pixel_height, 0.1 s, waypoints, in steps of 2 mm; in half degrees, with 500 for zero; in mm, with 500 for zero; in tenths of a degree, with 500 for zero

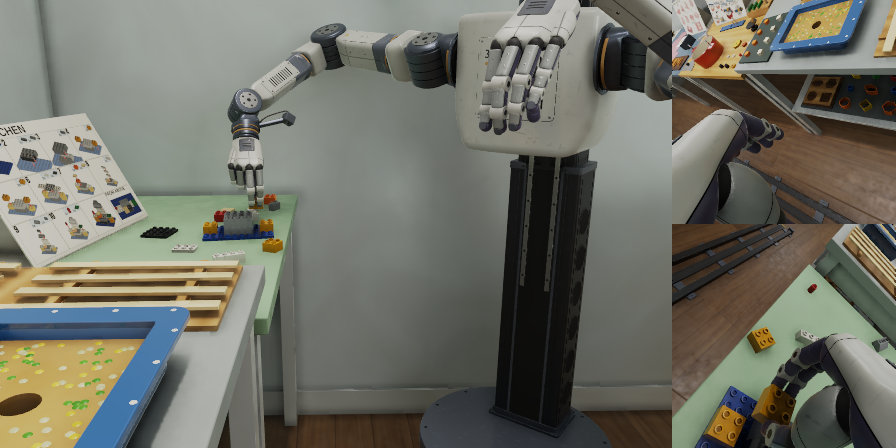R -185 303 1328, 1 100 0, 13 0 -99, 26, tips 15 26 124, 23 67 125, 6 66 125, -10 43 56, -22 41 51. L 204 65 699, 0 100 0, 64 0 77, 96, tips 15 12 123, 21 -106 124, 4 -106 125, -13 -107 122, -28 -104 102. Base. Camera 1150, 0 26 96, 100 1 0

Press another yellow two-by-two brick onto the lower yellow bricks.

R264205413500498499486t502521494i499491498m500489496r500499500l501499500 L512115543 B500500500
